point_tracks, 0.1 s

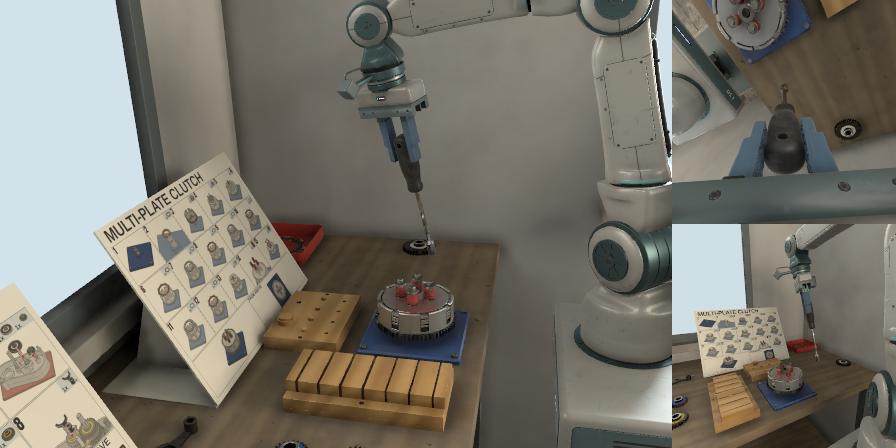R 116 -119 1150, 27 89 37, -73 -6 68, 31. Base. Camera 1402, -6 -93 -35
0: (386.5, 84.6, 1.106)
1: (415.9, 152.7, 1.133)
2: (391.7, 153.0, 1.168)
base: (0.000, 0.000, 0.000)

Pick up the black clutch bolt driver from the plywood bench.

0: (380.6, 73.4, 1.055)
1: (404.9, 145.7, 1.093)
2: (379.9, 148.0, 1.107)
